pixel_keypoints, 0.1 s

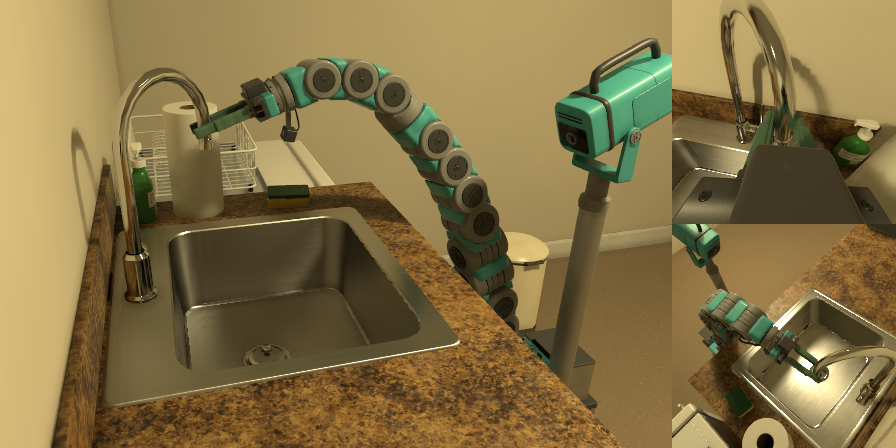R -239 -165 1053, -87 44 -22, -41 -39 83, 23. Camera 705, 1 -91 -42

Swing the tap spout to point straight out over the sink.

R427318497368363498363355494
